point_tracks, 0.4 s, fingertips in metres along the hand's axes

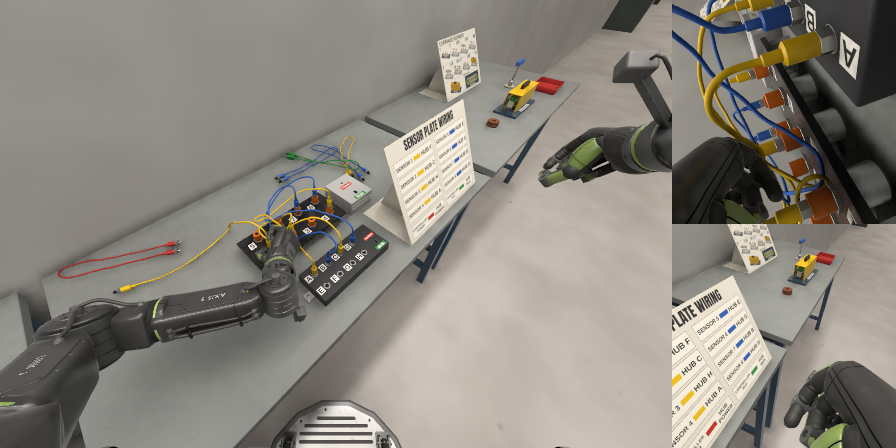R 361 -87 453, -37 37 85, 63 -57 52, 11, tips 17 29 106, 17 65 108, 6 44 74, -10 40 66, -22 39 60. L -174 49 662, -72 -15 68, -61 59 -52, 12, tips 17 -28 106, 17 -67 108, 6 -43 74, -10 -40 66, -21 -39 59. Base. Head 0 48. Camera 619, 0 -67 -74
0: (632.0, 126.4, 0.350)
1: (538.0, 177.7, 0.445)
2: (541.8, 169.5, 0.461)
3 thumb: (0.017, 0.029, 0.106)
4 index: (0.017, 0.065, 0.108)
5 middle: (0.006, 0.044, 0.074)
6 ring: (-0.010, 0.040, 0.066)
7 little: (-0.022, 0.039, 0.060)
10: (296.2, 252.5, 0.581)
11: (262.6, 246.1, 0.654)
12: (271.9, 238.2, 0.670)
13 thumb: (0.017, -0.028, 0.106)
14 index: (0.017, -0.067, 0.108)
15 middle: (0.006, -0.043, 0.074)
16 ring: (-0.010, -0.040, 0.066)
17 little: (-0.021, -0.039, 0.059)
base: (0.000, 0.000, 0.000)
head: (0.000, 0.839)

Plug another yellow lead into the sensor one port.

0: (632.5, 126.5, 0.350)
1: (538.3, 177.7, 0.445)
2: (542.1, 169.6, 0.461)
7 little: (-0.021, 0.039, 0.059)
10: (304.6, 239.7, 0.516)
11: (266.4, 233.9, 0.589)
12: (276.3, 225.8, 0.605)
13 thumb: (0.018, -0.028, 0.106)
14 index: (0.017, -0.065, 0.107)
head: (-0.001, 0.837)
